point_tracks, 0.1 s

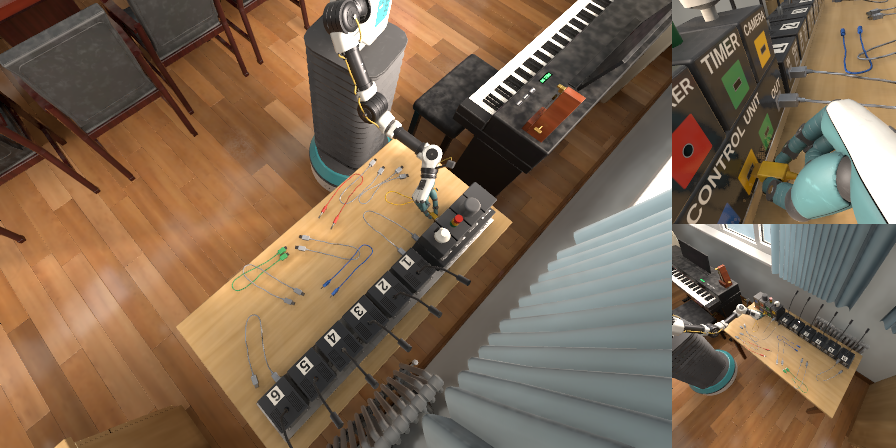R 373 -40 1241, 44 81 39, -78 56 -29, 5, tips 18 34 124, 15 62 126, 7 45 63, -11 43 56, -22 42 51. Base. Camera 1199, 0 -35 -94
0: (420.8, 186.1, 1.195)
1: (433.4, 210.8, 1.245)
2: (429.1, 214.3, 1.237)
3: (0.018, 0.034, 0.124)
4: (0.015, 0.062, 0.126)
5: (0.007, 0.045, 0.063)
6: (-0.011, 0.043, 0.056)
7: (-0.022, 0.042, 0.051)
base: (0.000, 0.000, 0.000)

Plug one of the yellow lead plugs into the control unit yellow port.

0: (421.5, 185.5, 1.199)
1: (433.5, 211.1, 1.245)
2: (430.0, 213.9, 1.239)
3: (0.018, 0.043, 0.122)
4: (0.016, 0.053, 0.122)
6: (-0.011, 0.044, 0.055)
7: (-0.022, 0.041, 0.051)
